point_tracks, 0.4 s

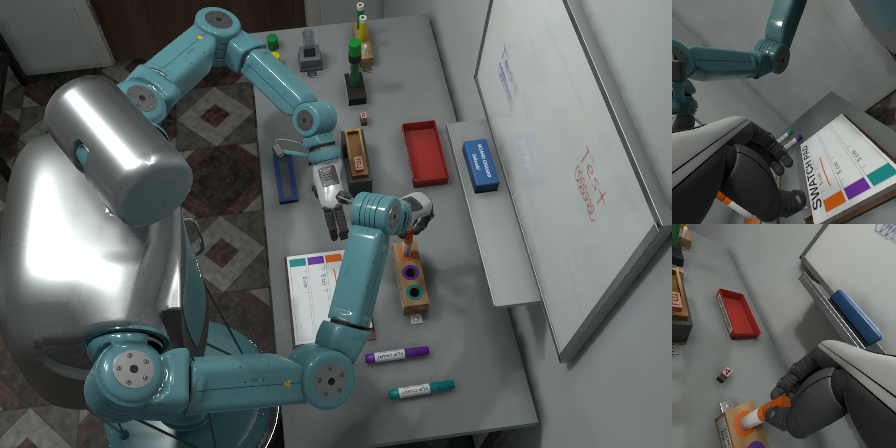R 143 10 1361, 3 49 87, 77 -57 30, 9, tips 15 32 124, 20 55 125, 4 57 125. L -5 8 1407, 12 75 66, -27 -61 74, 30, tips 15 -24 124, 21 -69 125, 4 -69 125. Base. Camera 1326, -3 -51 -86
0: (411.9, 195.7, 1.257)
1: (402.2, 232.2, 1.357)
2: (413.0, 223.9, 1.366)
3: (0.015, 0.032, 0.124)
4: (0.020, 0.055, 0.125)
5: (0.004, 0.057, 0.125)
10: (325.1, 180.2, 1.329)
11: (329.3, 219.2, 1.426)
12: (335.8, 234.4, 1.389)
13: (0.015, -0.024, 0.124)
14: (0.021, -0.069, 0.125)
15: (0.004, -0.069, 0.125)
base: (0.000, 0.000, 0.000)

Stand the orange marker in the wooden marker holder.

0: (411.4, 200.5, 1.271)
1: (403.5, 235.0, 1.372)
2: (410.9, 229.2, 1.378)
3: (0.015, 0.047, 0.119)
4: (0.020, 0.044, 0.121)
5: (0.004, 0.053, 0.123)
10: (325.0, 180.2, 1.329)
11: (329.3, 219.1, 1.426)
12: (335.8, 234.5, 1.388)
14: (0.021, -0.068, 0.125)
15: (0.004, -0.068, 0.125)
